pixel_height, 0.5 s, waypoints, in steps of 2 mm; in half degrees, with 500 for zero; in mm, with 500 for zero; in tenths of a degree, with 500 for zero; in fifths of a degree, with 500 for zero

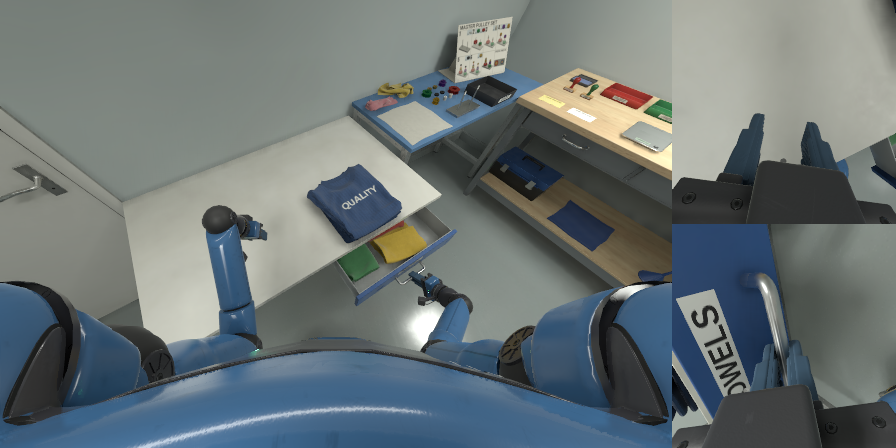R 335 938 335, -44 59 68, 33 81 -49, 12. L -270 670 382, 7 94 34, 100 -7 -2, 40. Base. Head 0 57. Camera 1632, 0 84 54, 100 0 0

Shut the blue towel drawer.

R392253346500500501489 L257235481500500500500 B500500500 E501500
